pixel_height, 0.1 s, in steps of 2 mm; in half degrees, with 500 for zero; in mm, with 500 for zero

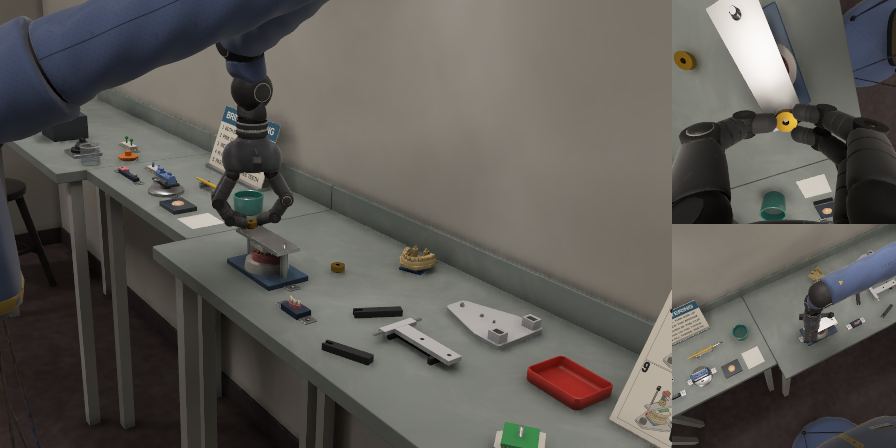R -144 513 1404, 0 100 0, -99 0 -16, 17, tips 0 -20 158, 15 19 160, -15 20 160. Camera 1413, 1 34 94, 100 -4 0

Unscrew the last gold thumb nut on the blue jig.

R251223450500454500485t500507496i500493496m500494496
